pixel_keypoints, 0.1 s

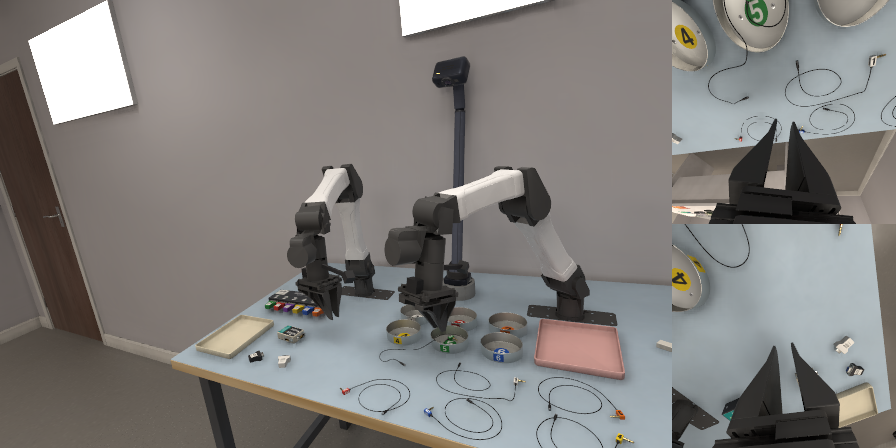R -6 229 1004, 10 98 15, -71 18 -68, 19. L 224 217 850, -3 99 13, 56 13 -82, 19. Camera 1361, -14 -96 -24

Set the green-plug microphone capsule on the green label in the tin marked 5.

R507573481516636485507645482 L624561482623649481614641480
